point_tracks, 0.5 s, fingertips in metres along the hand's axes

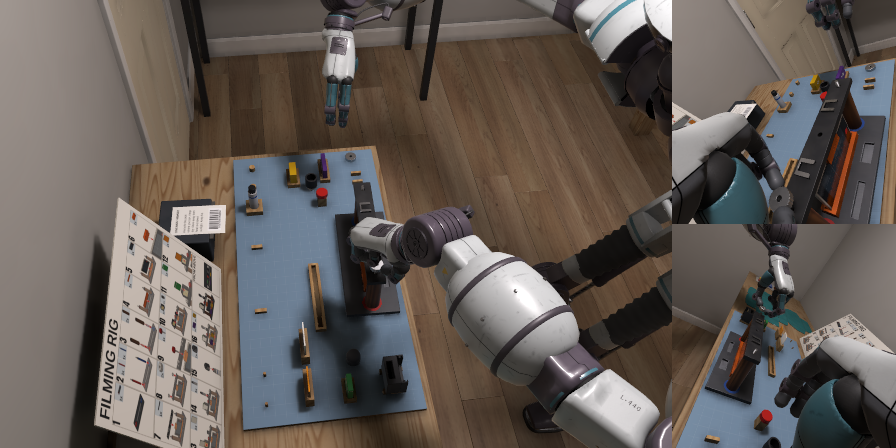R 9 -251 1429, -5 76 65, -16 64 -76, 48, tips 21 24 153, 33 93 155, 9 93 155. L 73 84 1219, -2 61 79, 79 50 -37, 10, tips 25 -36 133, 26 -78 135, 9 -56 78. Base. Camera 1167, 1 -61 -79
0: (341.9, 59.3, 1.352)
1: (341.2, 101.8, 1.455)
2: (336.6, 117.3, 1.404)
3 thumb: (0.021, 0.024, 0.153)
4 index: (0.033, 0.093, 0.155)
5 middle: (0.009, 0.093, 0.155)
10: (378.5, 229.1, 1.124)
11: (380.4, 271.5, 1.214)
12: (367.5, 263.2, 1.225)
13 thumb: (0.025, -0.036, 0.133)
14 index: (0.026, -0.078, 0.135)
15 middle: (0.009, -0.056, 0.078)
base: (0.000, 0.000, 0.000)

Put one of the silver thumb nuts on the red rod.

0: (342.1, 59.2, 1.351)
1: (341.5, 101.7, 1.455)
2: (336.7, 117.3, 1.403)
10: (377.6, 232.0, 1.129)
11: (378.3, 272.1, 1.221)
12: (369.8, 266.6, 1.229)
13 thumb: (0.024, -0.040, 0.132)
14 index: (0.027, -0.074, 0.134)
15 middle: (0.009, -0.055, 0.079)
